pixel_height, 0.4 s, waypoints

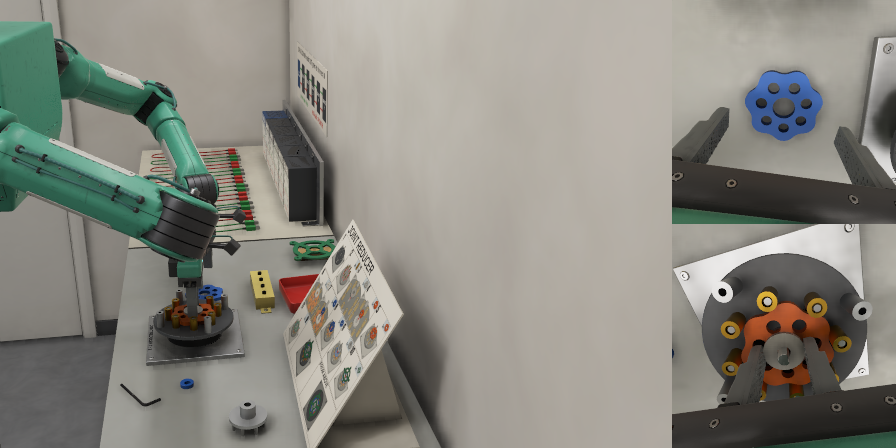R -297 767 1454, -1 100 0, 11 0 -99, 38. L -308 781 1652, -1 100 0, -4 0 -100, 104. Base. Camera 843, 0 37 93, 100 -1 0

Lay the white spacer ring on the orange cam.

R193306074500500500515 L203272062 B500500500
